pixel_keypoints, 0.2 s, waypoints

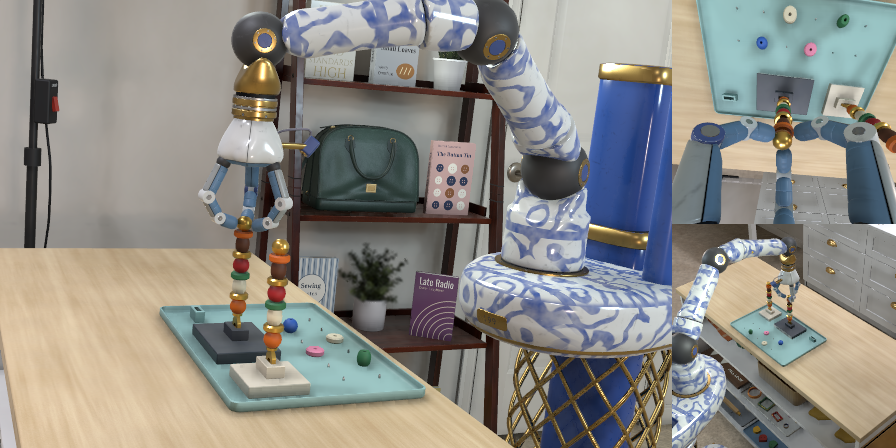R -124 5 1196, -10 98 18, 0 18 -98, 24, tips 0 -20 132, 18 10 133, -17 10 133. Camera 406, 9 -98 -18

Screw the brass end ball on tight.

R416373500403499496414508504t500500500i499500500m500500500
